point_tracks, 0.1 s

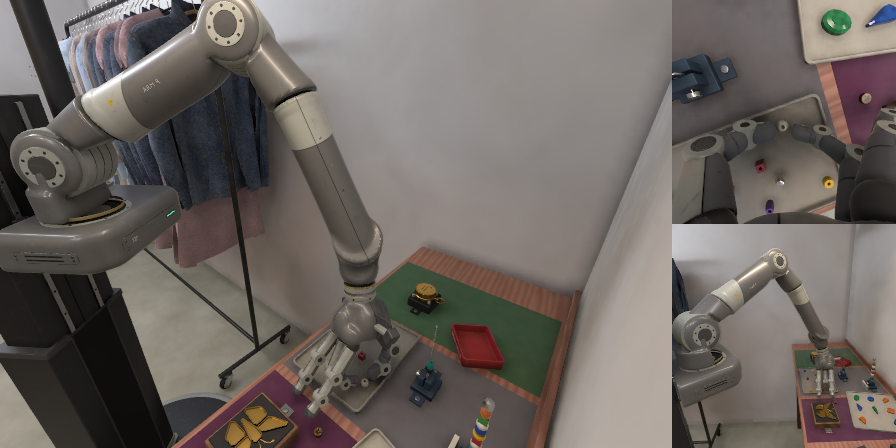R 55 308 605, 6 98 17, -90 12 -42, 17, tips 0 -21 158, 30 122 159, 0 19 160, -30 124 157. Base. Camera 1431, 0 -91 -42
0: (360.3, 322.9, 0.585)
1: (370.8, 376.5, 0.613)
2: (354.6, 382.9, 0.597)
3: (0.000, -0.021, 0.158)
4: (0.030, 0.122, 0.159)
5: (0.000, 0.019, 0.160)
6: (-0.030, 0.124, 0.157)
base: (0.000, 0.000, 0.000)

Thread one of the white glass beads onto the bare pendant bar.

0: (360.3, 324.6, 0.587)
1: (371.1, 377.9, 0.615)
2: (354.7, 384.4, 0.599)
3: (0.000, -0.022, 0.158)
4: (0.030, 0.126, 0.156)
